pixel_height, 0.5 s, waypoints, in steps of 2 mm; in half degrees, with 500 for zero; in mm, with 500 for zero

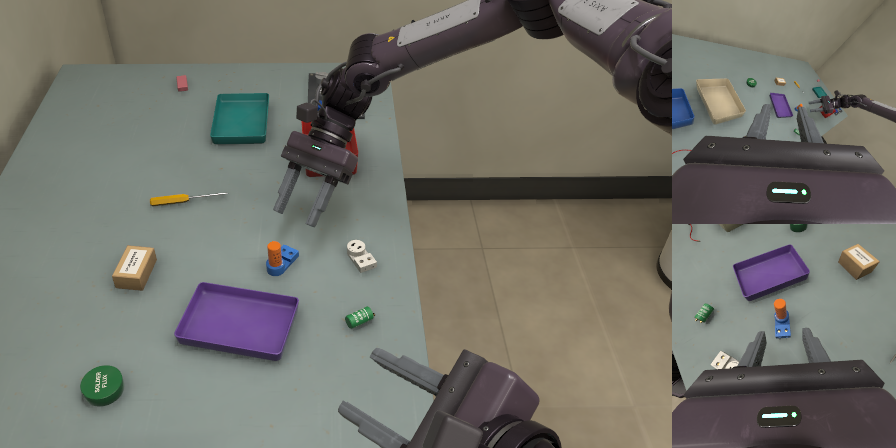R -65 737 846, -39 67 -63, -85 0 53, 52. L 28 469 324, -62 35 70, 53 -46 71, 38. Camera 1606, 0 67 74, 100 0 0

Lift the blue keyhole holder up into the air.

R289246410500501500500 L371388569
